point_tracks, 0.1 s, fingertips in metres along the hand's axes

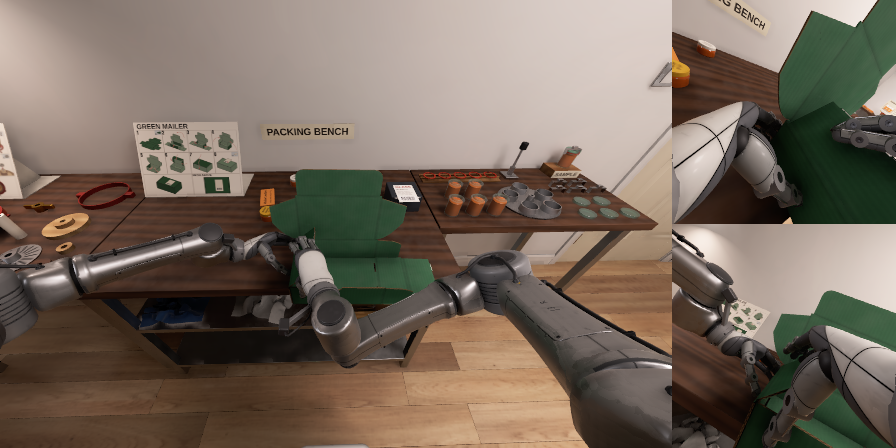R -100 114 626, -36 20 91, -12 -98 17, 104, tips 8 -18 130, 25 112 135, 6 113 136, -11 114 131. L -123 99 716, 86 51 8, -28 59 -75, 91, tips 10 3 134, 24 -104 135, 6 -105 136, -11 -105 131. Base. Camera 1384, 0 -75 -66
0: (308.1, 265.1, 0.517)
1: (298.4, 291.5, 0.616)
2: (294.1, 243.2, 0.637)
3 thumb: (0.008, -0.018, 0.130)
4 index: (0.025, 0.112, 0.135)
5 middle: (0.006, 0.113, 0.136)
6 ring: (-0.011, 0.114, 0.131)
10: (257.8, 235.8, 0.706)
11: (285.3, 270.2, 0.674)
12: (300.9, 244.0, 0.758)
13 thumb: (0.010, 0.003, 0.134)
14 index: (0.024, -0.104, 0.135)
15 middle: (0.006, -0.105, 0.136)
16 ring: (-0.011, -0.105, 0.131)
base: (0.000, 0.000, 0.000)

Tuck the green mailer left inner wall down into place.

0: (311.2, 258.6, 0.528)
1: (298.3, 290.6, 0.615)
2: (298.9, 243.1, 0.653)
3 thumb: (0.009, -0.014, 0.130)
6 ring: (-0.011, 0.113, 0.131)
10: (257.9, 235.9, 0.706)
11: (285.5, 270.1, 0.675)
12: (300.8, 244.6, 0.756)
14 index: (0.025, -0.099, 0.136)
15 middle: (0.006, -0.104, 0.136)
16 ring: (-0.011, -0.106, 0.131)
